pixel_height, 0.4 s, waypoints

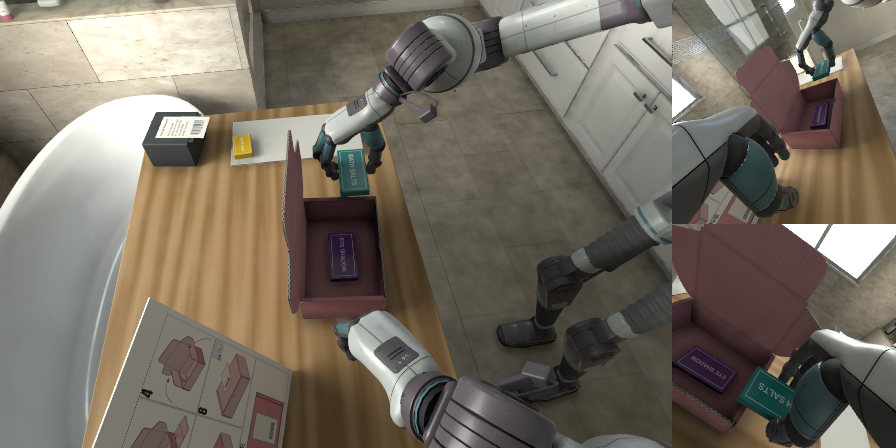R 16 605 585, 0 100 -2, -100 0 -9, 53, tips 21 16 153, 30 89 154, 6 89 154. L 44 579 182, -9 99 11, 60 14 -79, 42, tips 21 -27 153, 30 -89 154, 6 -89 155. Base. Camera 723, -2 81 59, 100 2 0

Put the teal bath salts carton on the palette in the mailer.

R347217111501507500485t501513499i500493498m500497499 L375363144500500500500t500500500i500500500m500500500
